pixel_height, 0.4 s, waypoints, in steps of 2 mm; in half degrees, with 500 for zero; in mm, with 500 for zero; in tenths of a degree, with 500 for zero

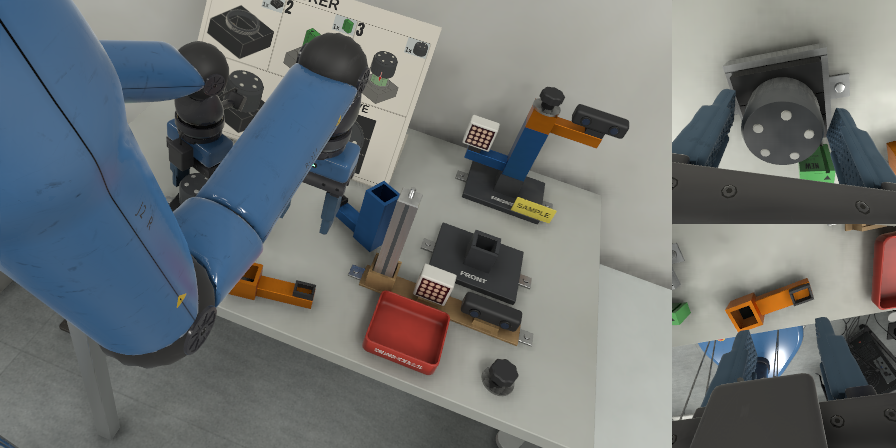R 54 564 561, 0 100 0, 94 0 -34, 52. L -106 677 694, 0 100 0, 76 0 -65, 78. Base. Camera 1529, 12 71 69, 99 -17 0

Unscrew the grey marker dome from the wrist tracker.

R305212483 L198192425500500500460 B500500500
